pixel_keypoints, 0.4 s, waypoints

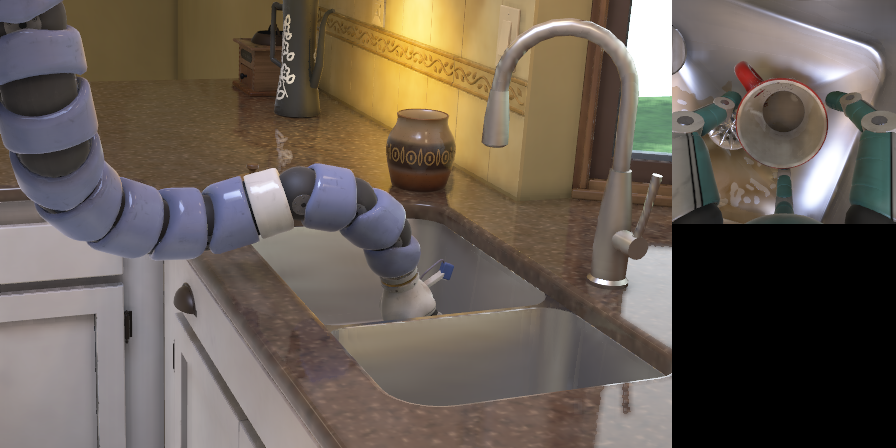R 136 213 1794, 25 83 51, 15 48 -86, 101, tips 0 -60 147, 51 29 146, -49 29 147. Camera 798, 4 -95 -30

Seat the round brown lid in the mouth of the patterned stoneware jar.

R565597497574655496590719498t500501500i499500500m499501500
